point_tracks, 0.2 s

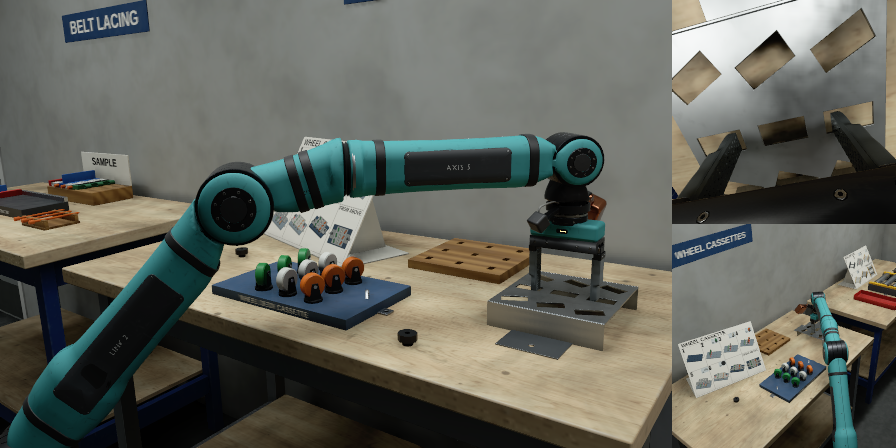R 395 111 1064, 4 97 23, -78 -11 62, 90. Camera 420, -4 -97 -23
0: (566.3, 219.5, 1.037)
1: (596.6, 292.8, 1.030)
2: (532.3, 281.8, 1.098)

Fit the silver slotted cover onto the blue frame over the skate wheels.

0: (566.4, 219.4, 1.036)
1: (584.4, 290.6, 1.042)
2: (543.5, 283.6, 1.085)
